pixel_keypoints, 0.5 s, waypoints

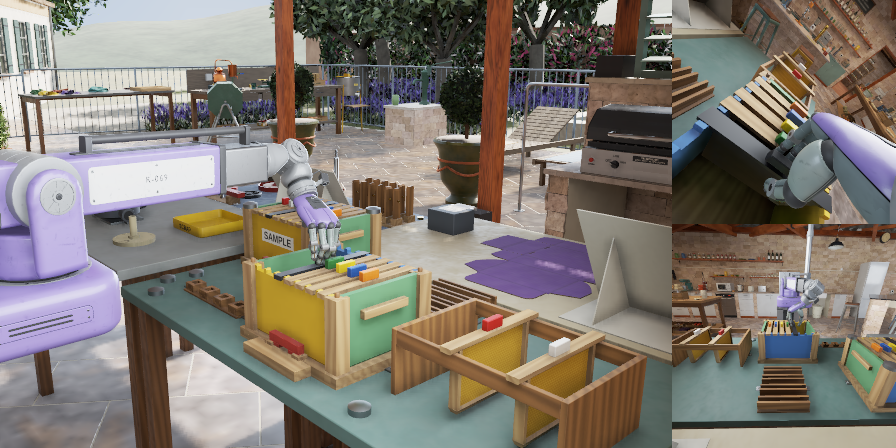R -25 70 1447, -2 97 23, 63 19 -75, 29, tips 16 18 123, 24 62 123, 3 61 124, -12 65 119, -28 67 108. Base. Camera 1398, 0 -97 -25

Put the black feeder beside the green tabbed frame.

R489452494482531493494538496t499511498i497504500m501507499r500501500l501501500 B500500500
